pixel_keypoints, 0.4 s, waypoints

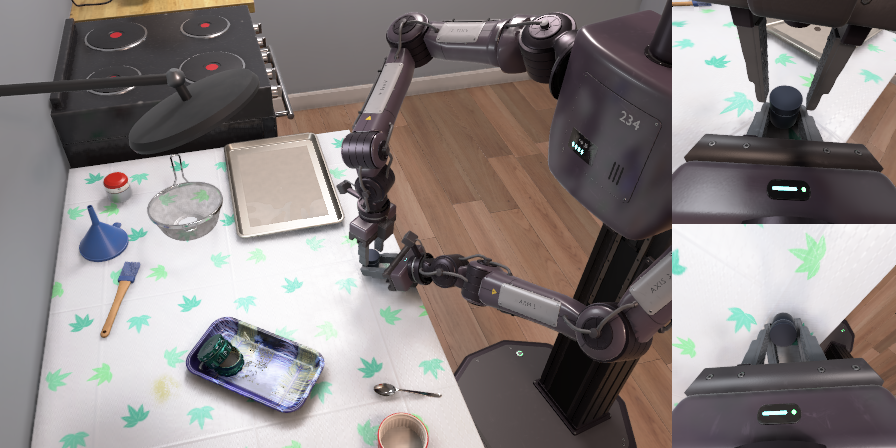R 80 65 1375, 1 72 69, 63 -54 56, 46. L 83 94 1399, -75 -2 67, 55 -58 60, 38. Camera 1053, -1 -72 -69

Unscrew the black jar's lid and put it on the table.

R536483500528551504541532496 L578564500537555492532563508
